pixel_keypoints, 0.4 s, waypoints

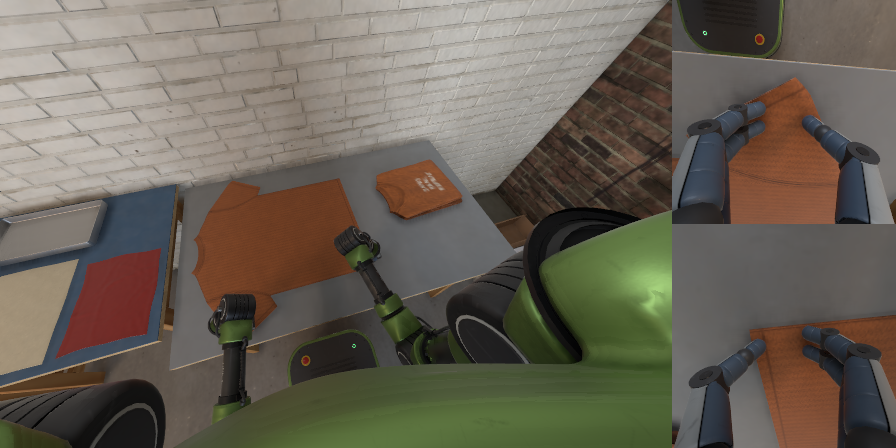R 111 155 885, 0 53 85, -97 22 -14, 40, tips 0 -29 146, 12 28 146, -12 28 146. L -325 352 761, 0 53 85, -96 22 -14, 40, tips 0 29 145, 12 -28 147, -12 -28 147. Base. Head -15 58. Camera 855, 0 -53 -85

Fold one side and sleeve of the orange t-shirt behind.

R530537501535554502518561500t500500500i500500500m500500500 L391645505394658504415649505t500500500i500500500m500500500 B500499500
